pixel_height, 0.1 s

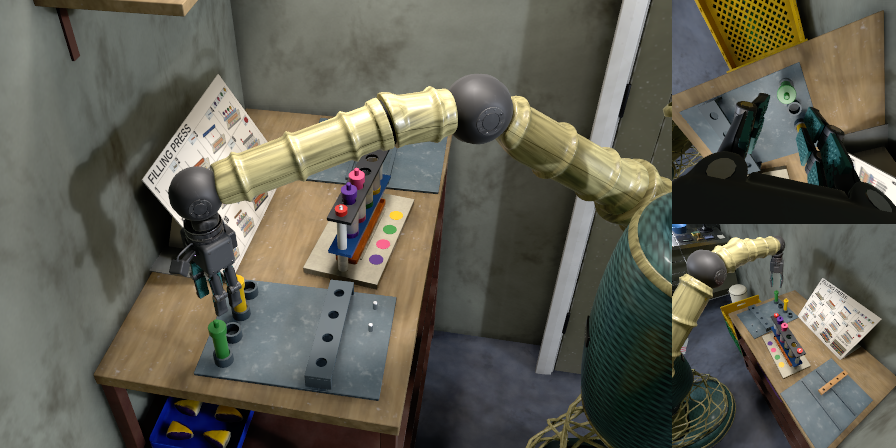R -244 955 907, 1 100 0, -66 0 75, 48. Camera 1140, -2 66 75, 100 3 0

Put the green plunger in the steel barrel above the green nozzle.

R212303169500501501500
